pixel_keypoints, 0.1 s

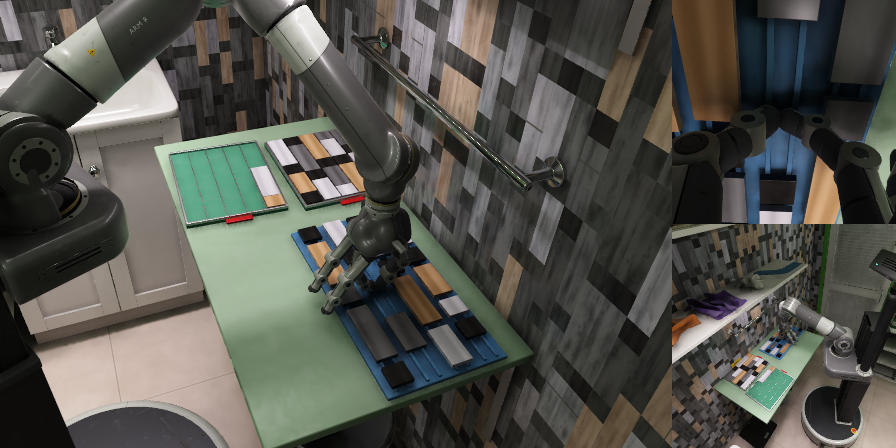R 74 110 1133, -3 79 62, -91 23 -34, 0, tips 0 -15 176, 30 110 167, 0 5 177, -30 111 168. Base. Camera 818, 3 -79 -62

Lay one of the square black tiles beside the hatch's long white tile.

R533515495534587495525591495t500514494i500494504m500484492r500492505 B500500500
